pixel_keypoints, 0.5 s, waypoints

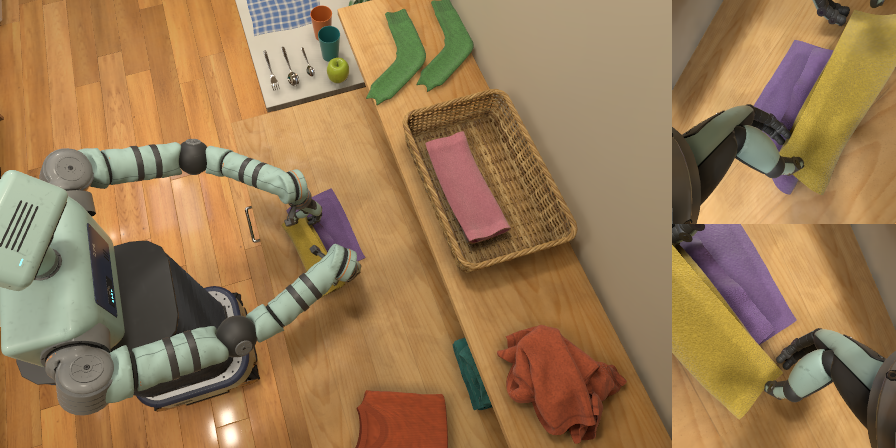R 15 154 1330, -33 58 74, 74 -32 59, 29, tips 13 19 104, 18 60 105, 3 60 105. L -94 -9 1390, -40 43 81, -89 1 -45, 30, tips 13 -18 104, 18 -61 105, 4 -61 105. Base. Camera 2130, -4 -38 -93

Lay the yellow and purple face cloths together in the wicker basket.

R520547496500584501511576496t500499500i500500500m500500500 L482464497461493500475493497t500500500i500501501m500502500 B500500500
